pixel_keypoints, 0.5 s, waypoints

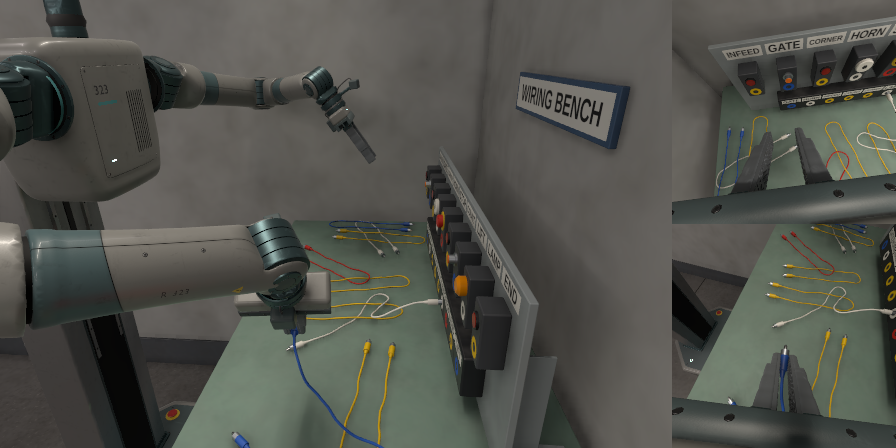R -70 172 691, 1 52 85, 100 -3 0, 12. L 103 -201 1214, 60 76 24, -11 38 -92, 34. Base. Camera 607, -3 -92 -38

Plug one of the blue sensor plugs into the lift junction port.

R470576517488619512498623501 L510349500 B500500500
